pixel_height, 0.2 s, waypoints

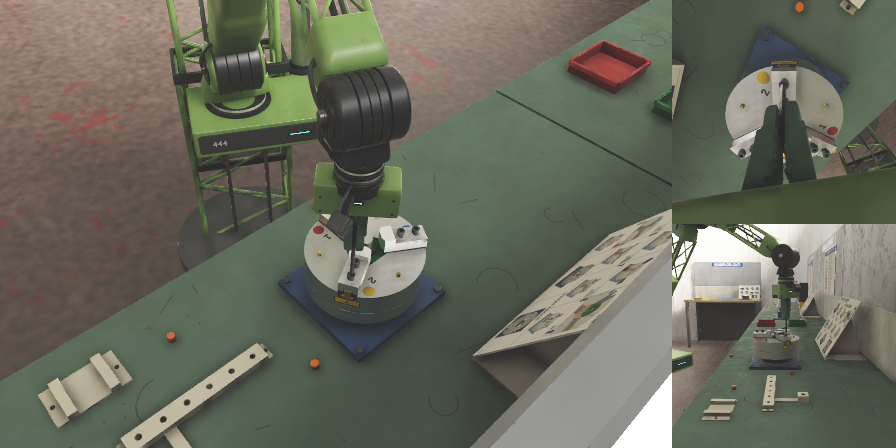R 41 641 574, 0 100 0, -100 0 6, 5. Base. Camera 838, 2 72 70, 100 -2 0

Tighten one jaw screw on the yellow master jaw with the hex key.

R352247197500459500495 B500500500
